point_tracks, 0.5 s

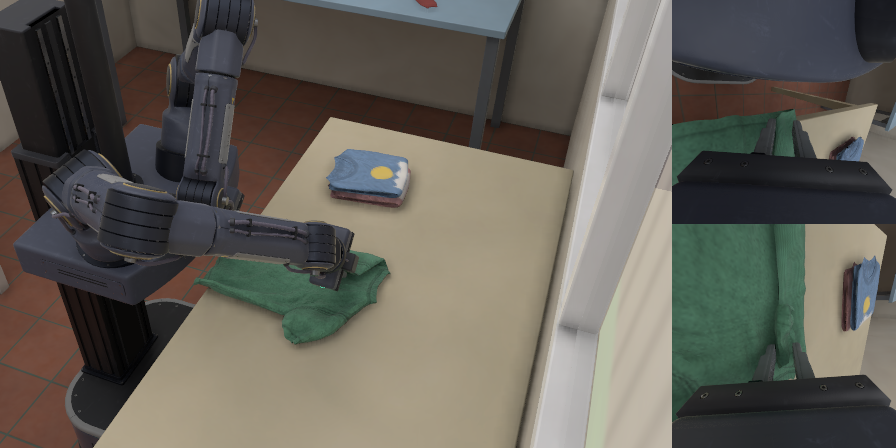R 14 79 1378, 22 19 96, 28 -95 13, 24. L -207 8 1456, 13 25 96, 31 -93 20, 24. Base. Camera 996, 2 -76 -65
0: (328.0, 254.7, 1.263)
1: (338.9, 274.7, 1.375)
2: (345.2, 253.0, 1.380)
10: (217.1, 211.5, 1.341)
11: (237.4, 217.3, 1.460)
12: (230.2, 237.1, 1.451)
base: (0.000, 0.000, 0.000)

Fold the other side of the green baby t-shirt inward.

0: (324.5, 254.1, 1.239)
1: (334.7, 276.8, 1.350)
2: (341.5, 254.9, 1.357)
10: (211.7, 210.4, 1.318)
11: (232.2, 218.6, 1.437)
12: (224.6, 238.5, 1.427)
